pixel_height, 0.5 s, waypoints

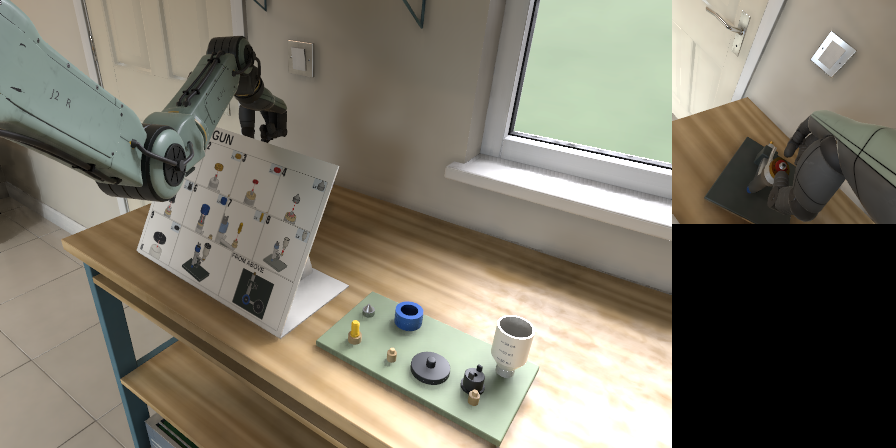R -165 397 1064, -2 100 3, 39 -2 92, 14, tips 23 33 129, 23 80 131, 8 52 89, -13 48 79. Camera 565, 1 49 87, 100 -2 0

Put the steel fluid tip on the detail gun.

R268125233519494493501t500499500i500501499m500500500r500500500
